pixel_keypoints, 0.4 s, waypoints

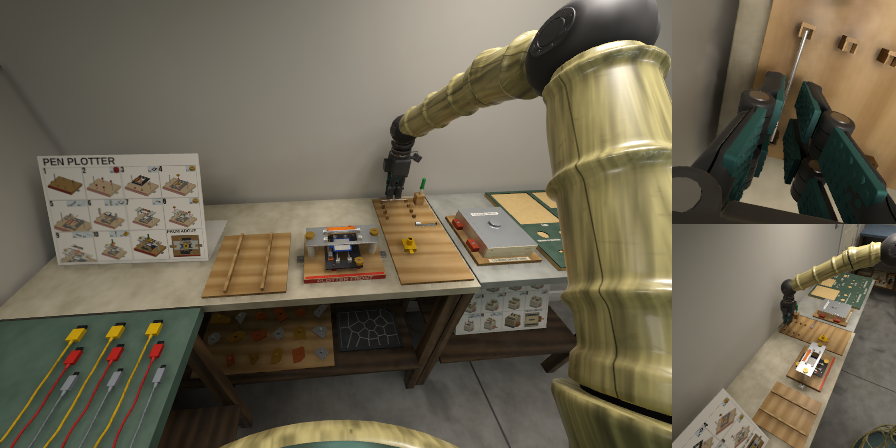R 209 -115 930, 0 75 66, 8 66 -75, 12. Base. Head -3 39. Camera 550, 0 -78 -63

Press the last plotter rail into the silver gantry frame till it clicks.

R560416518 B500500500 E502503
